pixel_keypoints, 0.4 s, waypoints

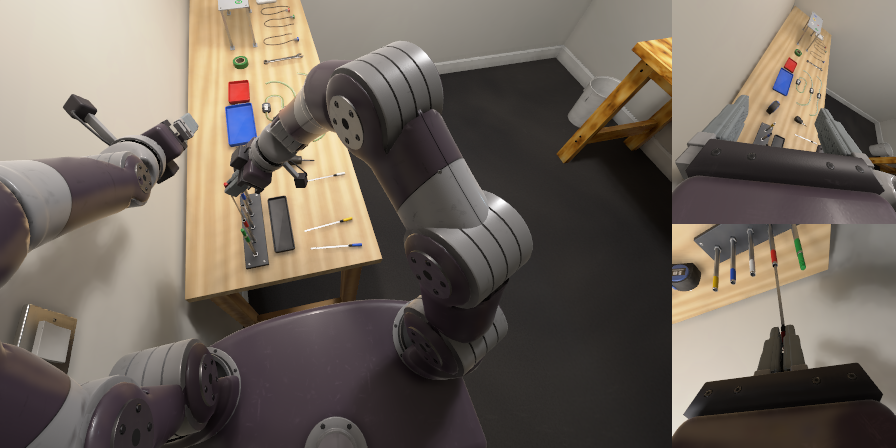R -223 -79 682, -67 38 63, 3 87 -49, 8. L -305 -156 559, -19 -48 86, 88 -47 -7, 94. Camera 827, 0 -49 -87

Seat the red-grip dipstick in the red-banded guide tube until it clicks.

R432432585405463573404473579 L307398500357345500303392500
